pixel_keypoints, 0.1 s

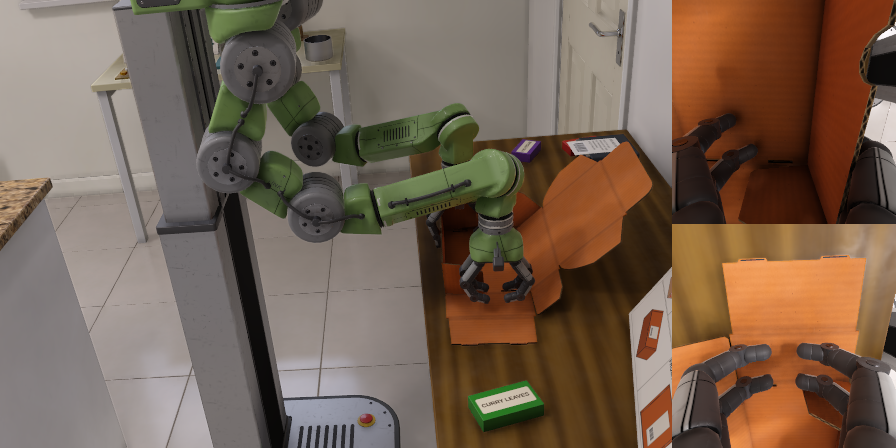R 296 135 1386, 11 87 48, -99 4 15, 24, tips 18 -19 130, 18 21 131, -18 20 131, -18 -20 131. L 264 27 1611, 11 87 47, -99 5 15, 87, tips 18 42 146, 18 -61 144, -18 -38 141, -18 43 145. Base. Camera 849, -11 -87 -49

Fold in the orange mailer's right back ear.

R677512474690595477662597477t500500500i500500500m500500500r500499500 L620452504596525504643525506t500501501i500504502m500500500r500499500 B500500500
